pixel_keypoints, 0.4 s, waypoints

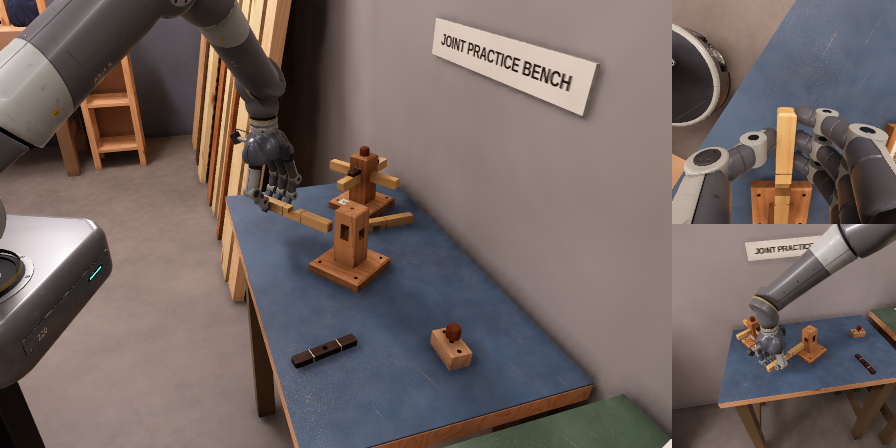R -153 -56 1163, 1 86 52, 60 -42 68, 14, tips 0 -18 174, 30 19 177, 0 20 177, -30 20 177. Camera 631, 2 -87 -50

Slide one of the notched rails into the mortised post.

R436388491437462495443456487t500518492i500488496m500489496r500489496
